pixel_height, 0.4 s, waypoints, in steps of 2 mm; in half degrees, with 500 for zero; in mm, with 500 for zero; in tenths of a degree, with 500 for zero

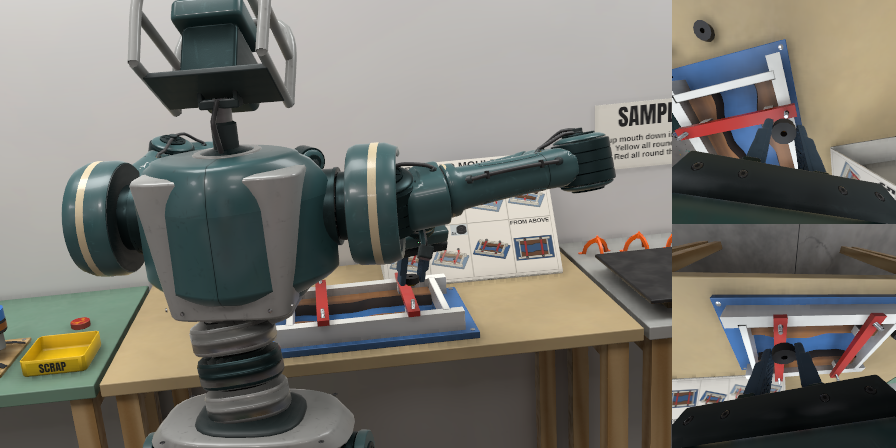R 101 514 1443, -11 91 39, -96 0 -29, 30. L -90 513 1643, 0 100 0, 40 0 92, 31. Base. Camera 1550, -2 26 96, 100 9 0

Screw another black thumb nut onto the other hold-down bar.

R411276518500500500470 L316253518500500500469 B502499501
